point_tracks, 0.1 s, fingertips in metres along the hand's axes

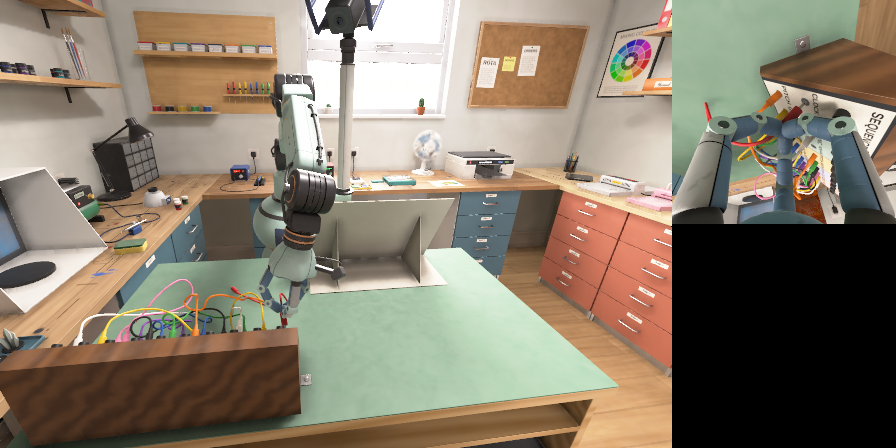R -109 177 609, -25 93 27, -60 7 -80, 1, tips 0 -10 134, 6 3 131, -7 5 134. Base. Camera 1339, 1 -93 -38
0: (293.6, 257.0, 0.577)
1: (284.8, 309.1, 0.617)
2: (277.2, 312.2, 0.601)
3 thumb: (0.000, -0.010, 0.134)
4 index: (0.006, 0.003, 0.131)
5 middle: (-0.007, 0.005, 0.134)
base: (0.000, 0.000, 0.000)

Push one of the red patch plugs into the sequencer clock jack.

0: (292.2, 259.0, 0.578)
1: (283.4, 310.9, 0.618)
2: (276.0, 313.9, 0.602)
3 thumb: (0.000, -0.005, 0.130)
4 index: (0.003, 0.001, 0.129)
5 middle: (0.000, 0.000, 0.129)
